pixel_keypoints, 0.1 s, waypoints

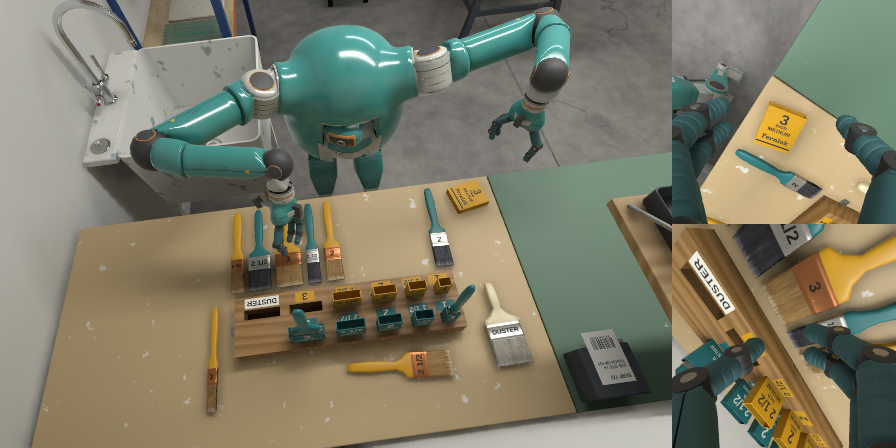R -122 54 980, 3 79 62, 34 -59 73, 34, tips 0 -26 145, 12 25 146, -12 25 146. L 480 -217 1039, 5 47 88, 62 68 -39, 92, tips 0 55 145, 12 -54 147, -12 -54 147. Base. Camera 1010, -5 -47 -88

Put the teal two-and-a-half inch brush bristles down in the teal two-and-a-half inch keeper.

R418470508417519544439505518t500499500i500500499m500500499 L690333500688398502658364499t500500500i500500500m500500500 B500500500
